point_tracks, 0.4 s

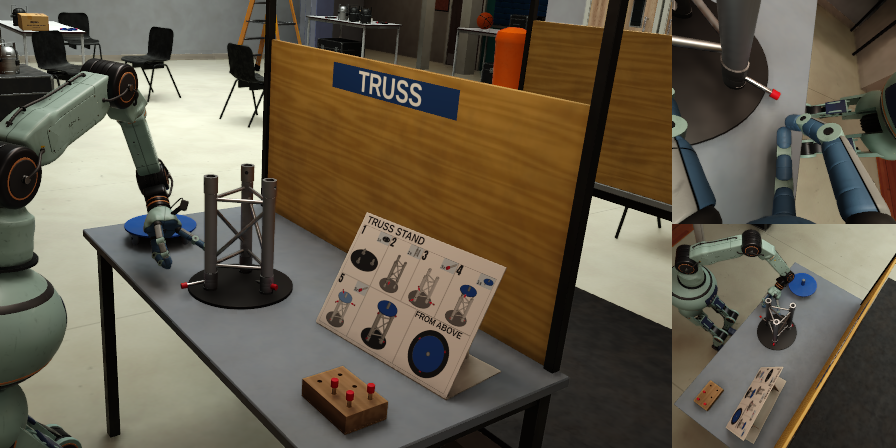R -413 93 1766, 29 84 -46, -90 7 -44, 74, tips 0 -116 124, 9 5 147, -8 5 147. Base. Camera 1484, 6 -94 -33
0: (160.4, 219.9, 1.821)
1: (187.5, 258.8, 1.787)
2: (149.6, 262.2, 1.746)
3: (0.000, -0.116, 0.124)
4: (0.009, 0.005, 0.147)
5: (-0.008, 0.005, 0.147)
base: (0.000, 0.000, 0.000)

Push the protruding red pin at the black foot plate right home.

0: (165.8, 221.7, 1.830)
1: (191.8, 260.3, 1.790)
2: (154.5, 260.1, 1.742)
3: (0.000, -0.116, 0.123)
5: (-0.009, 0.005, 0.147)
